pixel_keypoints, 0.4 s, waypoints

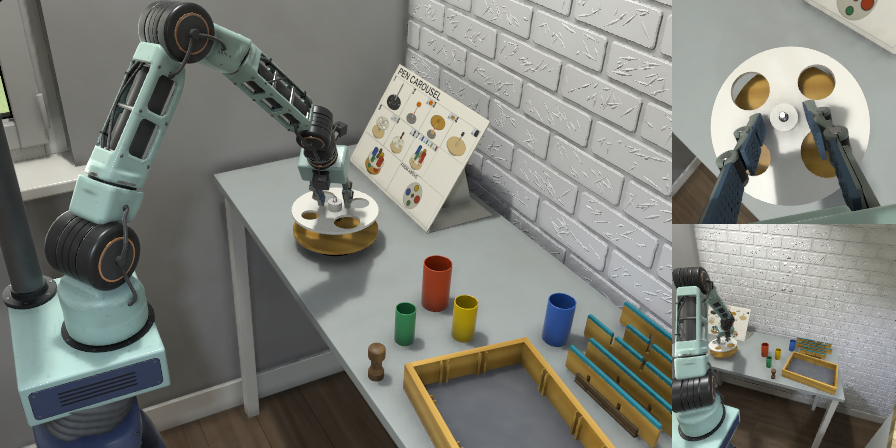R -5 -57 1663, 13 44 89, 98 9 -19, 48. Base. Camera 958, 0 -85 -53

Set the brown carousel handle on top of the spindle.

R495411469482456468513455473 B500500500
